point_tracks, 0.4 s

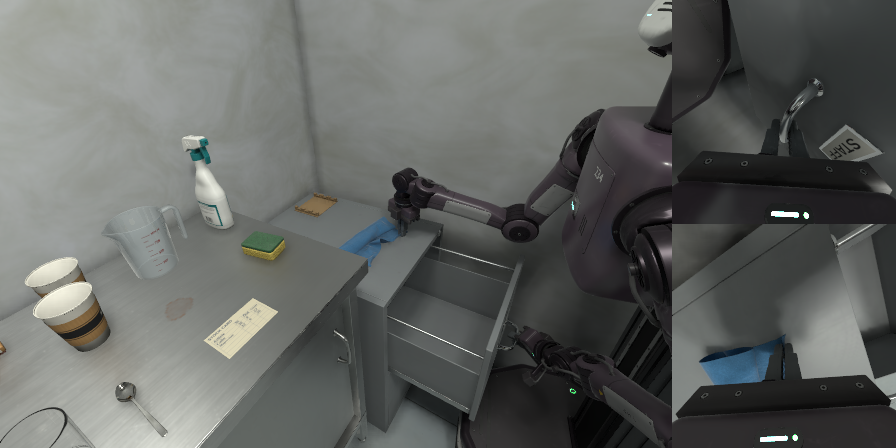R 236 30 1168, 6 82 57, 54 45 -71, 2. L 543 346 992, -10 6 99, -64 -77 -2, 12. Base. Camera 1401, -9 -84 -54
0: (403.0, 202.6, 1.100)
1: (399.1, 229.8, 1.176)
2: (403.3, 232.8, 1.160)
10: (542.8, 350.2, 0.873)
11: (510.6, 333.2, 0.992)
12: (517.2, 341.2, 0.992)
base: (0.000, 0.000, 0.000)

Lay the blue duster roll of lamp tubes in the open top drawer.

0: (399.2, 192.9, 1.092)
1: (395.5, 221.1, 1.168)
2: (400.0, 223.9, 1.152)
10: (542.5, 350.7, 0.873)
11: (511.8, 335.2, 0.992)
12: (516.0, 340.2, 0.992)
